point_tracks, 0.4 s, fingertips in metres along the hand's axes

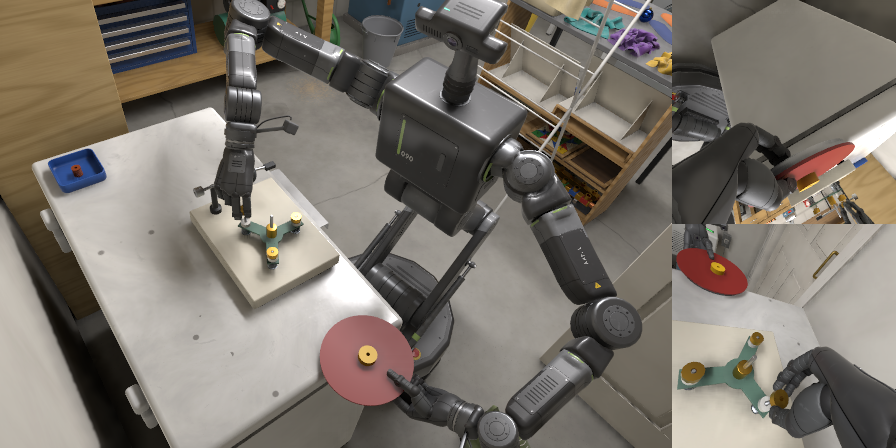R -201 -35 1043, -11 64 76, -5 76 -65, 17, tips 15 29 125, 24 60 125, 6 62 125, -10 43 56, -22 42 51. L 108 306 946, -72 -68 17, 28 -50 -82, 10, tips 15 -35 124, 24 -59 125, 6 -60 125, -10 -43 56, -22 -41 51. Base. Camera 1756, 10 -65 -75
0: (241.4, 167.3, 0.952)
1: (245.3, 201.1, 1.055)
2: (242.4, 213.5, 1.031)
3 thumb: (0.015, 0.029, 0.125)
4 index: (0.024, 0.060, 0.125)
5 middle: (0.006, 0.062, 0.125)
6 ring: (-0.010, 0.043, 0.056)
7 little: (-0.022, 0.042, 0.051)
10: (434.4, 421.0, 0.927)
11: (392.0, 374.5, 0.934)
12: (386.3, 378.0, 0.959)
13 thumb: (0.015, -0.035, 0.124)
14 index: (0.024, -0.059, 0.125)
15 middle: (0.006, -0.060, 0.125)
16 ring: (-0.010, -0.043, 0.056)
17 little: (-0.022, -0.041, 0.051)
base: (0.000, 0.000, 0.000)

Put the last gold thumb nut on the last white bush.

0: (241.6, 173.2, 0.964)
1: (244.8, 208.6, 1.062)
2: (243.1, 215.9, 1.048)
3 thumb: (0.016, 0.038, 0.123)
4 index: (0.023, 0.055, 0.124)
5 middle: (0.006, 0.058, 0.123)
6 ring: (-0.011, 0.043, 0.056)
7 little: (-0.021, 0.042, 0.051)
10: (434.2, 420.7, 0.926)
11: (391.2, 374.6, 0.937)
12: (387.3, 376.9, 0.953)
13 thumb: (0.022, -0.081, 0.096)
14 index: (0.018, -0.028, 0.107)
15 middle: (0.005, -0.035, 0.111)
16 ring: (-0.010, -0.044, 0.056)
17 little: (-0.021, -0.041, 0.052)
